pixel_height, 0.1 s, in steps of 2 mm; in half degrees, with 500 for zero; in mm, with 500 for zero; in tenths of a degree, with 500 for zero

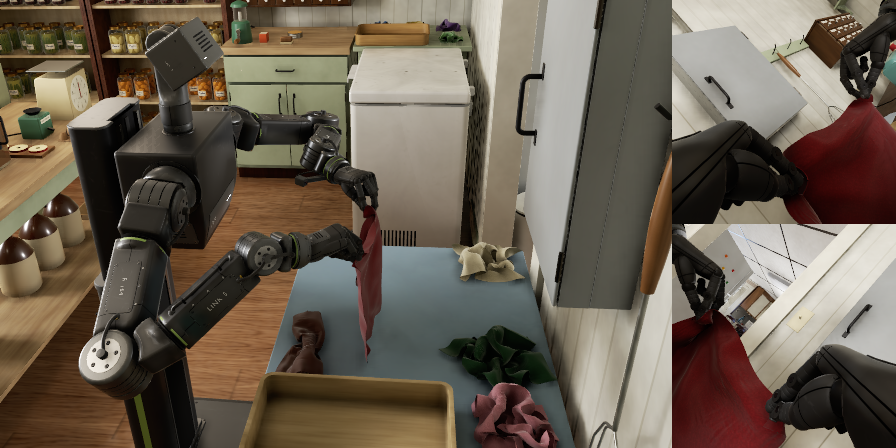R 13 637 1062, 59 75 30, 67 -66 34, 0, tips 11 36 105, 19 38 104, 3 44 106, -9 36 47, -18 35 43. L 50 638 1249, 41 75 -51, -48 66 58, 0, tips 12 -39 105, 21 -39 105, 2 -40 105, -8 -36 46, -18 -35 42. Base. Camera 1675, -1 47 88, 100 3 0

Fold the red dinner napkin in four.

R347256521501500499500t503517493i499496498m501490495l500500500 L362210521499500499500t502486494i497507497m502507496r500500500l500500500 B500500500
